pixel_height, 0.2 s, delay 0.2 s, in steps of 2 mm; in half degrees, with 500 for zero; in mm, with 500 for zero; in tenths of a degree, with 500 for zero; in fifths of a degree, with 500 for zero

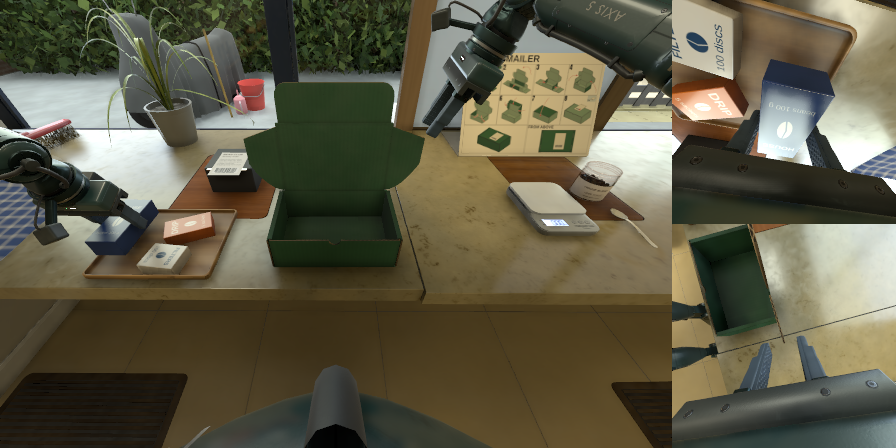R 179 192 492, -38 92 11, 6 -10 99, 35. L -432 360 406, 0 92 40, -100 0 2, 57. Base. Head 0 42. Camera 1337, 0 67 74, 100 0 0

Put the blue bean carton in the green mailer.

R432123573 L132203513500500500497 B500500500
